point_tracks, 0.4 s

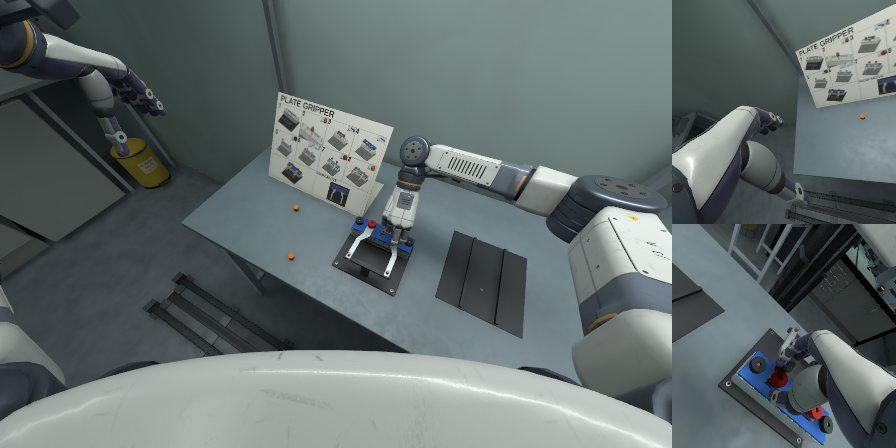R 176 27 634, 0 58 82, -33 77 -55, 31, tips 15 23 125, 24 69 126, 6 70 125, -10 40 66, -22 39 59. L -331 -165 381, 0 58 82, -1 82 -58, 96, tips 15 12 123, 21 -106 124, 4 -106 125, -13 -107 122, -28 -104 102. Camera 629, 0 -58 -82
0: (408.9, 205.4, 0.536)
1: (398.9, 225.5, 0.648)
2: (395.8, 240.0, 0.620)
3: (0.015, 0.023, 0.125)
4: (0.024, 0.069, 0.126)
5: (0.006, 0.070, 0.125)
6: (-0.010, 0.040, 0.066)
7: (-0.022, 0.039, 0.059)
10: (72.3, 37.5, 0.283)
11: (120.7, 147.3, 0.347)
12: (156.1, 108.3, 0.414)
13: (0.015, 0.012, 0.123)
14: (0.021, -0.106, 0.124)
15: (0.004, -0.106, 0.125)
16: (-0.013, -0.107, 0.122)
17: (-0.028, -0.104, 0.102)

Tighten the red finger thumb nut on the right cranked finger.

0: (408.5, 205.4, 0.536)
1: (398.4, 227.0, 0.645)
2: (395.8, 238.4, 0.623)
3: (0.015, 0.029, 0.125)
4: (0.024, 0.062, 0.126)
5: (0.006, 0.065, 0.125)
7: (-0.021, 0.039, 0.059)
10: (71.7, 37.9, 0.283)
11: (120.2, 147.5, 0.347)
12: (155.7, 108.5, 0.414)
